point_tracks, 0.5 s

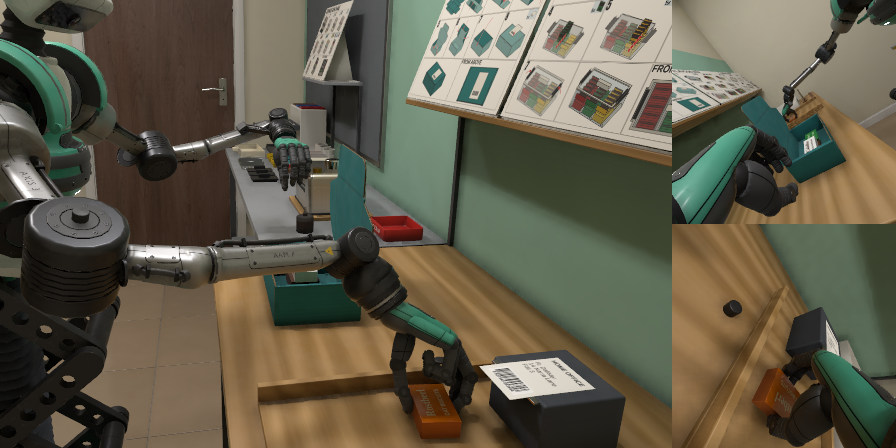R 123 234 756, 1 100 -10, 99 0 10, 44, tips 15 20 124, 23 79 125, 6 79 125, -10 40 58, -21 39 53. L -117 -98 1358, 7 97 -23, -29 24 93, 21, tips 15 -29 124, 21 -65 125, 4 -65 125, -13 -66 122, -28 -67 109. Base. Camera 459, 3 -96 -28
0: (426.1, 308.7, 0.768)
1: (404.3, 401.7, 0.752)
2: (452.1, 400.2, 0.759)
3: (0.015, 0.020, 0.124)
4: (0.023, 0.079, 0.125)
5: (0.006, 0.079, 0.125)
6: (-0.010, 0.040, 0.058)
7: (-0.021, 0.039, 0.053)
10: (282.7, 134.0, 1.385)
11: (283.6, 184.2, 1.377)
12: (287.2, 178.9, 1.339)
13: (0.015, -0.029, 0.124)
14: (0.021, -0.065, 0.125)
15: (0.004, -0.065, 0.125)
16: (-0.013, -0.066, 0.122)
17: (-0.028, -0.067, 0.109)
base: (0.000, 0.000, 0.000)

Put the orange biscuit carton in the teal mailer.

0: (420.0, 279.6, 0.764)
1: (403.3, 372.3, 0.749)
2: (440.4, 371.4, 0.754)
3: (0.016, 0.041, 0.119)
4: (0.023, 0.066, 0.123)
5: (0.005, 0.068, 0.123)
6: (-0.010, 0.042, 0.056)
7: (-0.022, 0.042, 0.051)
10: (282.8, 134.0, 1.385)
11: (283.6, 184.2, 1.377)
12: (287.2, 178.9, 1.339)
14: (0.021, -0.064, 0.125)
17: (-0.027, -0.067, 0.109)
